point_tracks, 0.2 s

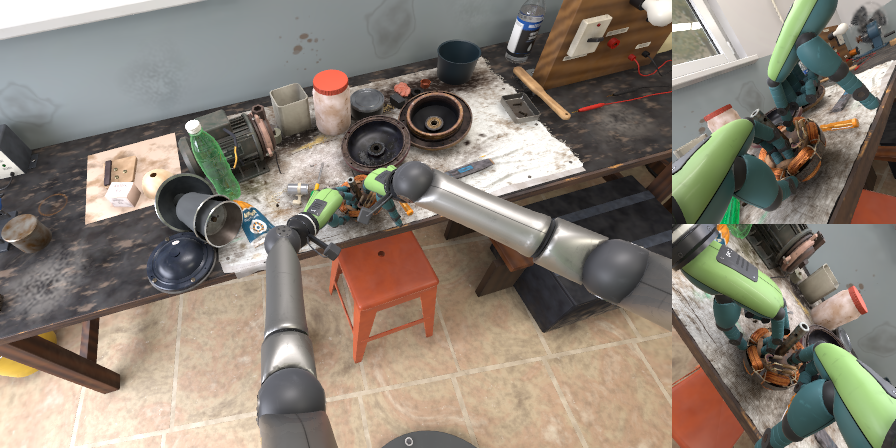R 108 -43 888, 21 47 86, -57 -66 50, 72, tips 15 -12 123, 15 106 124, 6 44 74, -10 40 66, -22 39 59. L 30 -31 927, 47 13 87, -32 95 3, 21, tips 15 -30 124, 25 -64 125, 6 -68 125, -10 -42 56, -22 -42 51. Camera 779, -5 -57 -82
0: (374.8, 175.0, 0.785)
1: (393.9, 217.3, 0.865)
2: (369.2, 192.4, 0.911)
3: (0.015, -0.012, 0.123)
4: (0.015, 0.106, 0.124)
5: (0.006, 0.044, 0.074)
6: (-0.010, 0.040, 0.066)
7: (-0.022, 0.039, 0.059)
10: (322.6, 201.7, 0.822)
11: (344.4, 218.4, 0.928)
12: (349.8, 202.4, 0.927)
13: (0.015, -0.030, 0.124)
14: (0.025, -0.064, 0.125)
15: (0.006, -0.068, 0.125)
16: (-0.010, -0.042, 0.056)
17: (-0.022, -0.042, 0.051)

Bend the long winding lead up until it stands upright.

0: (376.1, 176.2, 0.787)
1: (395.0, 218.3, 0.867)
2: (370.3, 193.3, 0.913)
5: (0.006, 0.043, 0.075)
7: (-0.021, 0.039, 0.060)
10: (322.6, 201.8, 0.823)
11: (345.5, 215.5, 0.928)
12: (348.9, 205.2, 0.927)
13: (0.020, -0.065, 0.108)
14: (0.021, -0.045, 0.118)
15: (0.005, -0.050, 0.118)
